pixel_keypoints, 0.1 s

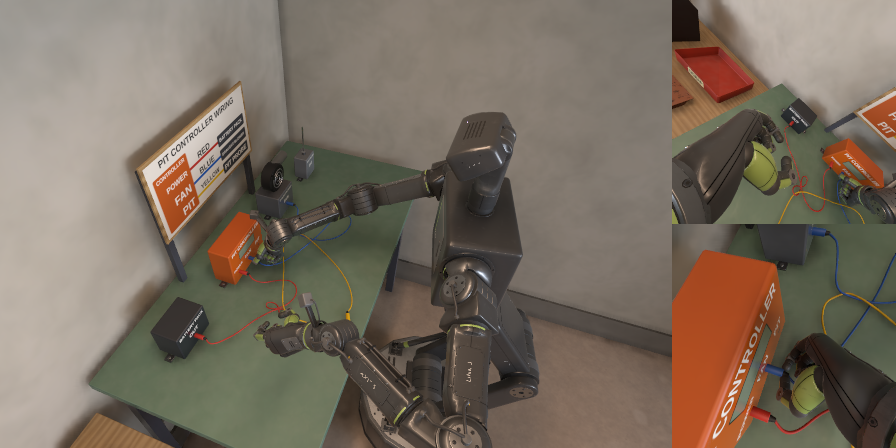R -273 129 1451, -63 69 36, 30 -21 93, 0, tips 15 37 106, 18 59 109, 7 44 63, -10 42 57, -22 42 51. L -150 227 1025, -32 -23 92, 84 -51 16, 12, tips 17 -28 106, 17 -66 108, 6 -44 74, -10 -40 66, -22 -39 59. Base. Camera 1963, 1 -71 -70

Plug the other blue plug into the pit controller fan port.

R441518496418556493422553500t500493500i499507500m500500502r500499501l501499501 L447675500443633500431644500t500500501i500500500m500500500r500500500l500500500 B500500500
